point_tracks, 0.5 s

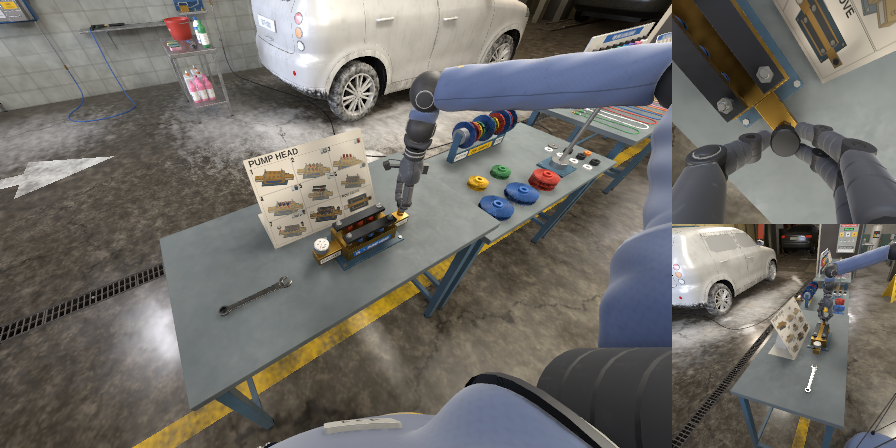R 228 -77 884, 1 69 73, 15 -72 68, 28, tips 0 -26 177, 15 23 178, -15 25 178. Base. Head -15 46. Camera 696, 0 -69 -72
0: (408.9, 171.4, 0.797)
1: (402.0, 205.3, 0.868)
2: (401.7, 196.0, 0.900)
3: (0.000, -0.026, 0.177)
4: (0.015, 0.023, 0.178)
5: (-0.015, 0.025, 0.178)
base: (0.000, 0.000, 0.000)
head: (-0.261, 0.805)

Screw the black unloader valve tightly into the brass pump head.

0: (409.0, 171.0, 0.797)
1: (402.1, 206.4, 0.863)
2: (401.7, 194.5, 0.905)
3: (0.000, -0.032, 0.177)
4: (0.015, 0.031, 0.178)
5: (-0.015, 0.032, 0.178)
